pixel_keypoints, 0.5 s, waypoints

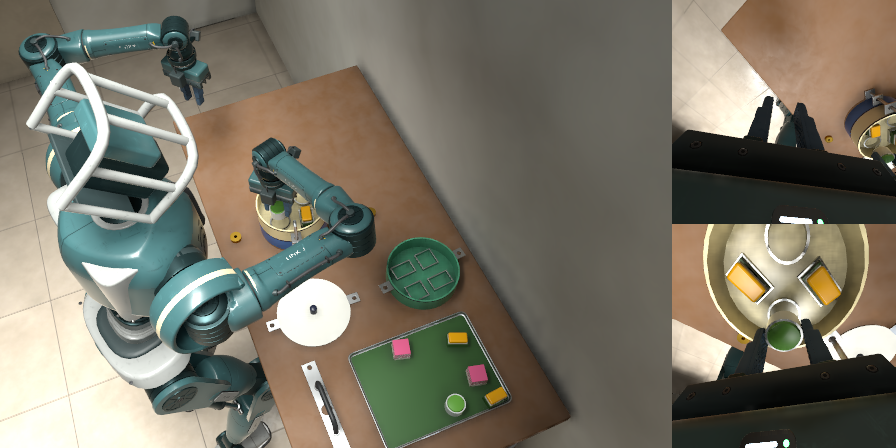R -143 -39 1573, 2 54 84, 94 29 -20, 43. L -366 -327 1641, 2 54 84, 89 38 -26, 28. Base. Camera 1435, -1 -53 -85

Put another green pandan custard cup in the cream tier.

R438443515433479514453489515 L348258500
